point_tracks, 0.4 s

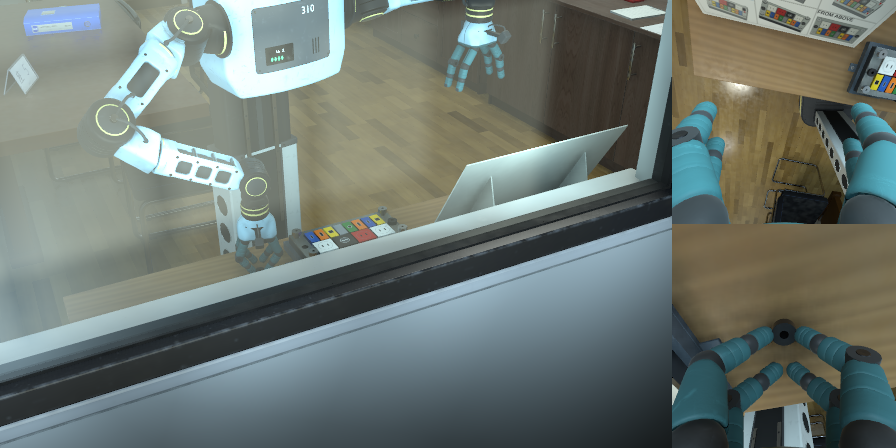R -169 86 1724, 1 81 58, -98 11 -14, 17, tips 19 -16 130, 19 17 130, -19 10 129, -19 -9 129. L 321 -338 1798, 3 86 51, -81 32 -50, 112, tips 19 66 131, 19 -66 131, -19 -66 131, -19 66 131. Base. Camera 966, -3 -86 -51
0: (254.7, 217.6, 1.654)
1: (266.7, 261.1, 1.726)
2: (250.0, 263.0, 1.721)
3: (0.019, -0.016, 0.130)
4: (0.019, 0.017, 0.130)
5: (-0.019, 0.010, 0.129)
6: (-0.019, -0.009, 0.129)
10: (477.5, 24.7, 1.738)
11: (453.0, 82.7, 1.766)
12: (494.2, 70.1, 1.831)
13: (0.019, 0.066, 0.131)
14: (0.019, -0.066, 0.131)
15: (-0.019, -0.066, 0.131)
16: (-0.019, 0.066, 0.131)
base: (0.000, 0.000, 0.000)

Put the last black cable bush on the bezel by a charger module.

0: (258.9, 208.7, 1.648)
1: (266.7, 253.0, 1.720)
2: (258.0, 255.2, 1.713)
3: (0.019, -0.007, 0.127)
4: (0.019, 0.002, 0.125)
5: (-0.019, -0.002, 0.124)
6: (-0.019, 0.003, 0.124)
10: (477.4, 24.7, 1.738)
11: (453.0, 82.8, 1.766)
12: (494.2, 70.1, 1.831)
